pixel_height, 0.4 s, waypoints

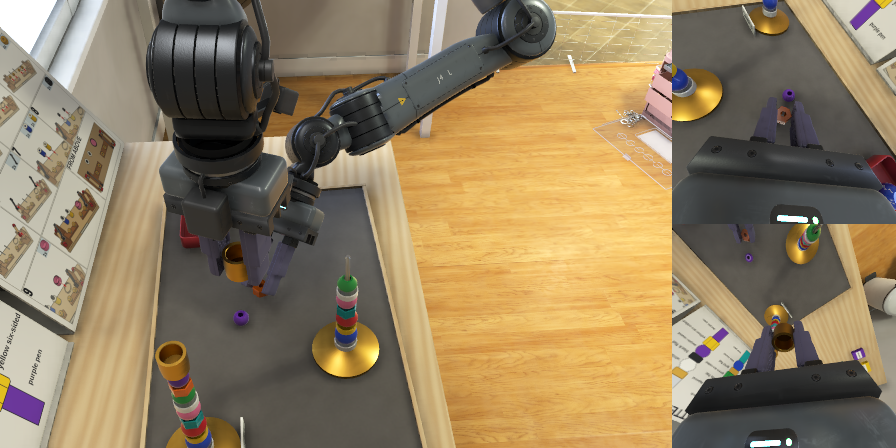R -90 453 398, 0 100 0, 95 0 -31, 29. L -103 688 567, -34 61 -71, -90 0 44, 22. Base. Camera 738, 0 71 70, 100 0 0

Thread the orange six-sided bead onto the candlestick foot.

R238261285500500500471 L279253123500500500489 B500500500
